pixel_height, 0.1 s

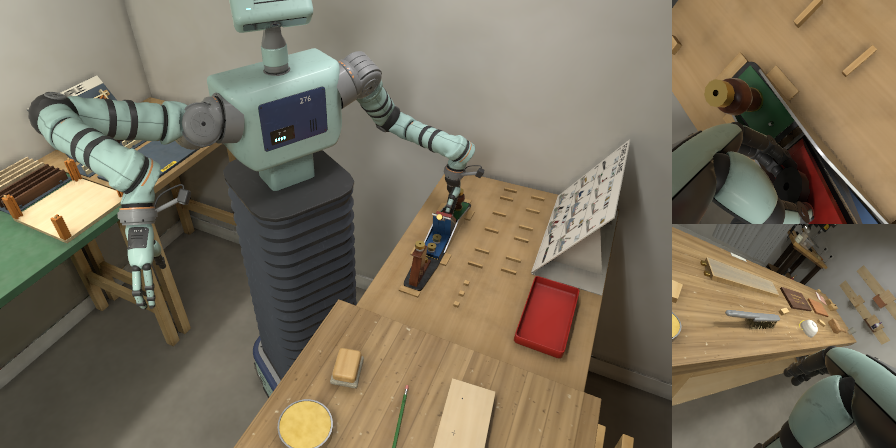R -363 661 653, 1 100 0, 2 0 -100, 81, tips 13 -10 103, 18 89 104, 3 90 105. L 313 1006 1273, -31 71 -63, -20 -70 -69, 30, tips 12 -16 104, 20 -58 106, 5 -59 105. Base. Camera 1081, -3 63 77, 100 5 0

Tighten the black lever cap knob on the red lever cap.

R155282420500500500500 L447211075492519485484t501501500i500506500m500505500 B500500500
